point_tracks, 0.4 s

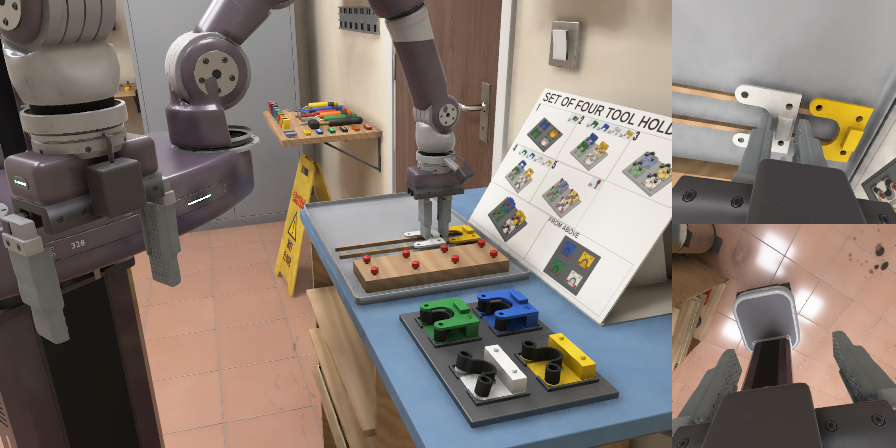R -181 57 462, 4 93 37, -59 32 -74, 94. L 186 11 1082, 5 93 37, 97 -13 20, 25. Base. Camera 444, -4 -93 -37
0: (81.7, 148.0, 0.418)
1: (168.4, 266.6, 0.504)
2: (43.5, 324.8, 0.420)
10: (434.3, 167.7, 1.038)
11: (444.4, 227.2, 1.086)
12: (422.3, 230.3, 1.077)
base: (0.000, 0.000, 0.000)

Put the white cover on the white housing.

0: (81.7, 148.0, 0.418)
1: (168.4, 266.6, 0.504)
2: (43.6, 324.8, 0.420)
10: (434.5, 164.9, 1.037)
11: (438.4, 225.5, 1.082)
12: (428.5, 226.8, 1.078)
